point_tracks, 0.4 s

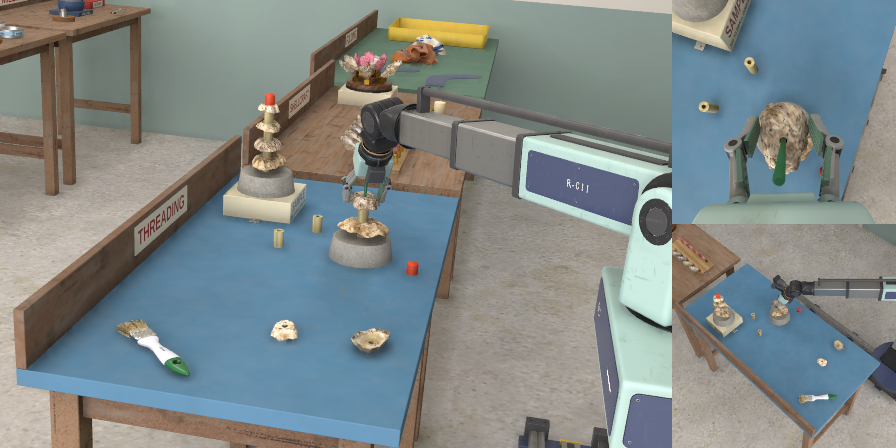R 58 -61 1974, -15 62 77, 98 0 18, 62. Base. Camera 730, 7 -94 -33
0: (373.3, 155.2, 1.881)
1: (343.9, 193.8, 1.966)
2: (382.1, 194.1, 1.981)
base: (0.000, 0.000, 0.000)

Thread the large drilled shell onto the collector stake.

0: (372.8, 161.7, 1.885)
1: (346.2, 200.0, 1.972)
2: (379.0, 200.2, 1.984)
